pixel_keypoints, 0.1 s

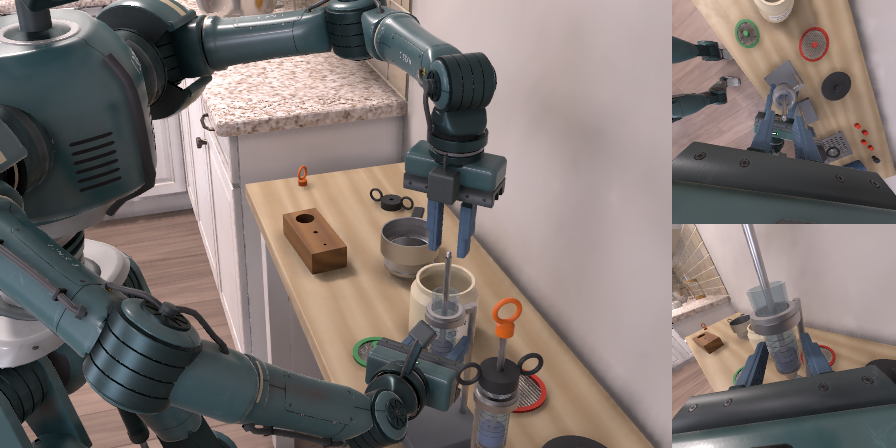R 142 154 1087, 48 -32 82, 88 24 -42, 46. L 140 23 1010, 1 87 50, 88 23 -41, 26. Base. Camera 847, 0 -86 -51

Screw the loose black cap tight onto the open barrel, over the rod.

R568735500582660500628682500 L618368512644511504581488518 B500500500
